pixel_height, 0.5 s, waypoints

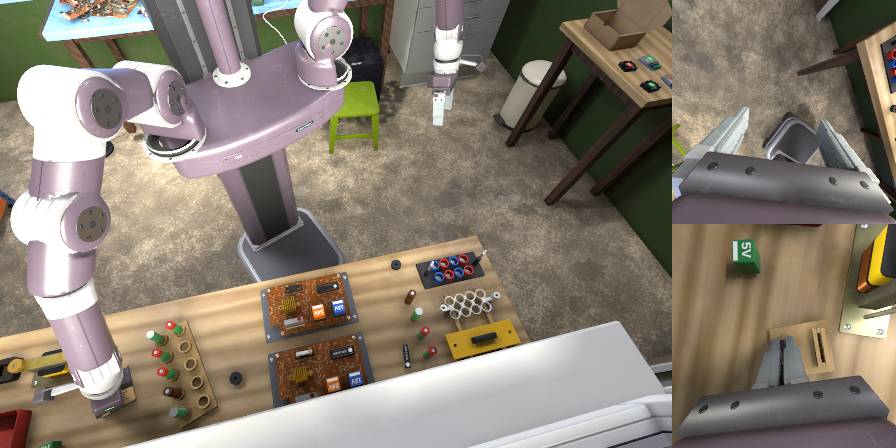R -504 825 44, -36 91 -21, -52 0 85, 8. L 310 680 790, 13 95 -27, -45 -18 -88, 94. Base. Camera 852, -1 86 51, 100 1 0

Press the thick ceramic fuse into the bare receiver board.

R096398073500500500492 L442112173500500500500 B500500500
